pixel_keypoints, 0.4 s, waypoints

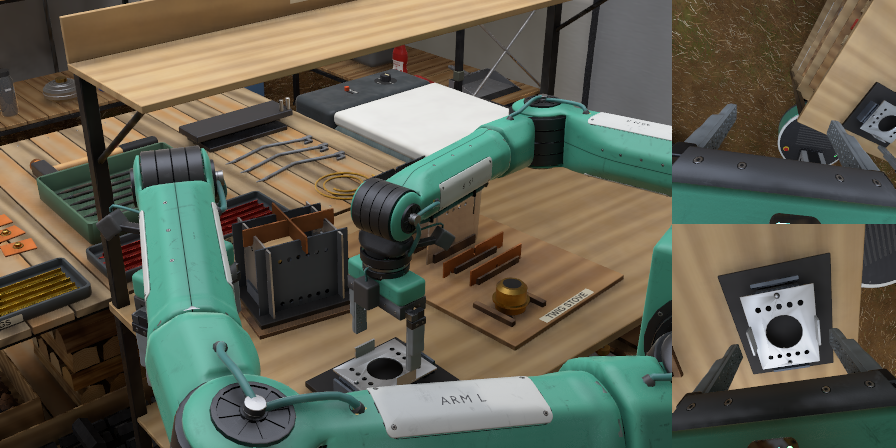R 70 166 1256, 2 88 47, 61 36 -71, 106. L -159 142 1008, 3 88 47, 58 -40 71, 110. Base. Camera 820, -2 -88 -47

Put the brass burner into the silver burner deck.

R585508520561599509605639529 L348549500 B500500500
